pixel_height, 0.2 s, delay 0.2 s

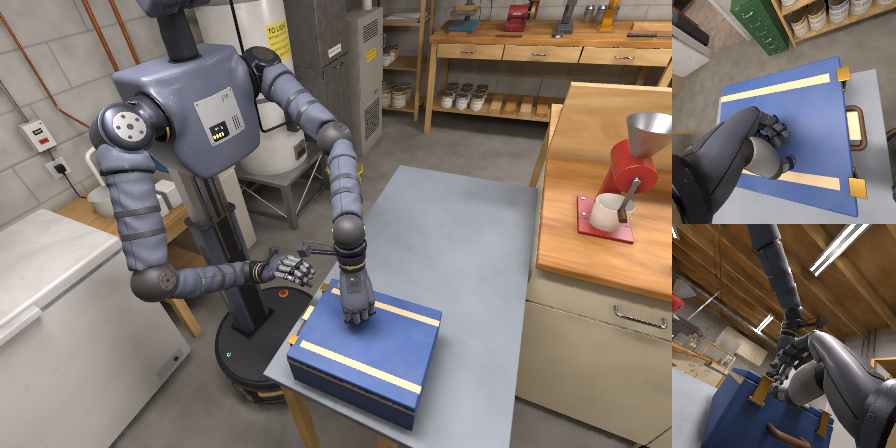R -136 715 629, 86 26 -43, 23 -97 -12, 36, tips 15 21 124, 21 72 125, 4 73 125, -13 73 122, -28 75 109. L -26 708 521, -3 94 33, -9 -33 94, 27, tips 15 -29 124, 22 -74 127, 4 -66 125, -13 -65 122, -28 -68 109. Base. Camera 854, -6 64 77, 100 9 0

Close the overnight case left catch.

R300277151503500506512t500494500i500506500m500506500r500506500l500506500 L348296173496500499520t500507500i498472497m500493500r500487500l500488500 B500500500
